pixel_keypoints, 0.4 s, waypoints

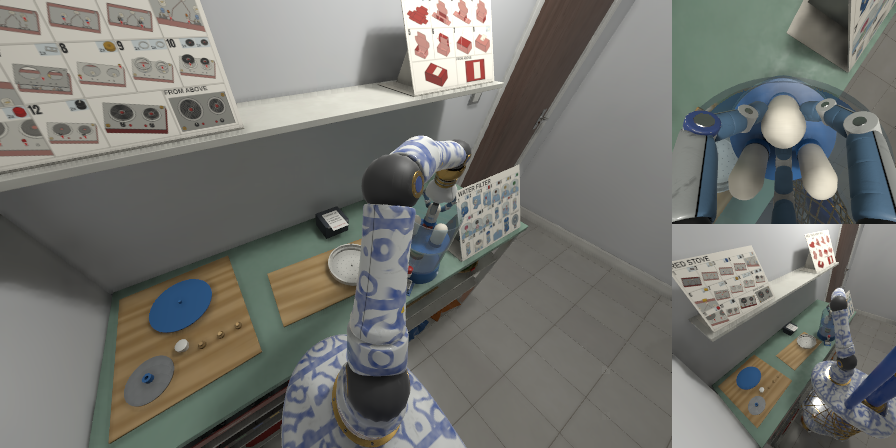R 346 -50 788, 16 51 84, 51 69 -52, 35, tips 0 -26 146, 22 13 146, -23 13 146. Base. Camera 1622, 0 -72 -69

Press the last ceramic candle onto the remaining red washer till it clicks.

R604450513591477507599488517t500522490i475484485m526484484 B500500500
